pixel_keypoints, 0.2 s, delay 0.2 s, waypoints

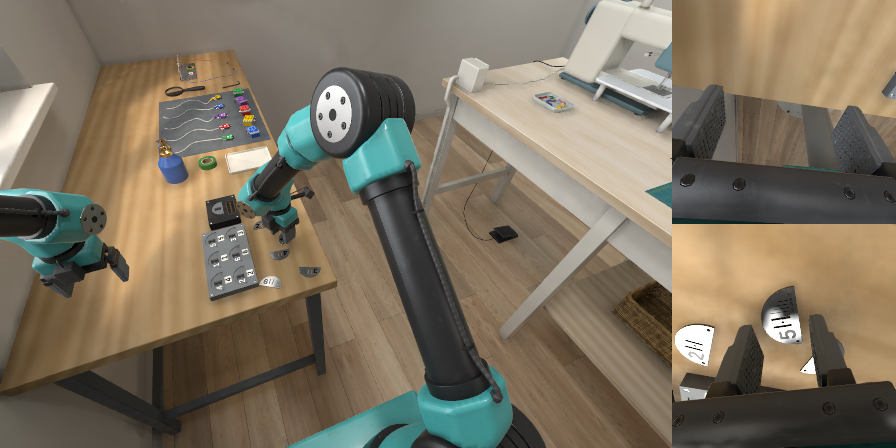R -152 24 891, 0 68 74, 77 46 -43, 43. L -495 114 642, 0 67 74, 93 -27 24, 94. Camera 700, 0 -67 -74

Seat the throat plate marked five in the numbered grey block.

R441471513439507512454523512 L223526500
